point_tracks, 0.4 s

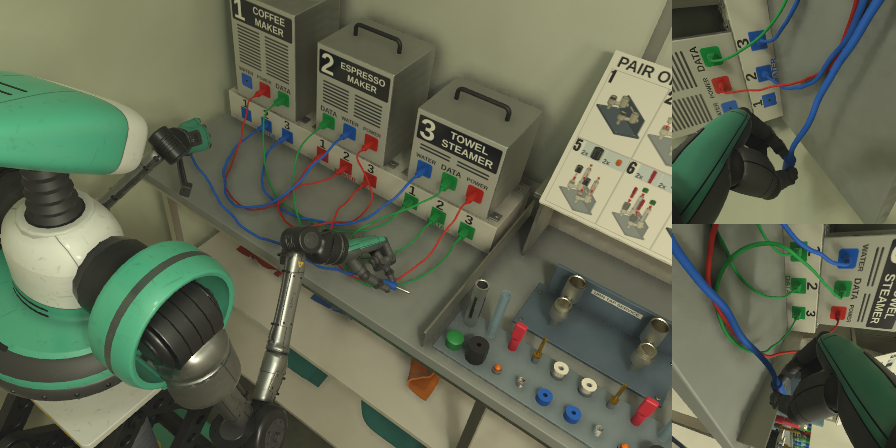R 103 115 1177, 63 75 23, 50 -61 61, 3, tips 15 34 124, 16 59 126, 7 45 63, -10 43 56, -22 42 51. L -369 -191 1438, -56 -5 83, -79 32 -52, 2, tips 15 -36 124, 15 -60 126, 7 -45 63, -10 -43 56, -22 -42 51. Base. Camera 983, 4 -71 -71
0: (349.2, 236.0, 1.150)
1: (384.1, 284.5, 1.170)
2: (389.2, 276.9, 1.184)
3: (0.015, 0.034, 0.124)
4: (0.016, 0.059, 0.126)
5: (0.007, 0.045, 0.063)
6: (-0.010, 0.043, 0.056)
7: (-0.022, 0.042, 0.051)
10: (201.6, 141.4, 1.338)
11: (179.0, 145.6, 1.432)
12: (187.3, 143.3, 1.443)
13: (0.015, -0.036, 0.124)
14: (0.015, -0.060, 0.126)
15: (0.007, -0.045, 0.063)
16: (-0.010, -0.043, 0.056)
17: (-0.022, -0.042, 0.051)
base: (0.000, 0.000, 0.000)

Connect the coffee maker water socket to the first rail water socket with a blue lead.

0: (336.6, 216.3, 1.154)
1: (375.0, 259.2, 1.189)
2: (378.0, 252.0, 1.202)
3: (0.016, 0.046, 0.121)
4: (0.018, 0.047, 0.122)
6: (-0.011, 0.044, 0.055)
7: (-0.022, 0.042, 0.050)
10: (201.4, 126.6, 1.338)
11: (186.1, 125.6, 1.441)
12: (194.3, 125.7, 1.449)
13: (0.018, -0.060, 0.114)
14: (0.019, -0.036, 0.116)
16: (-0.011, -0.042, 0.056)
17: (-0.021, -0.041, 0.052)
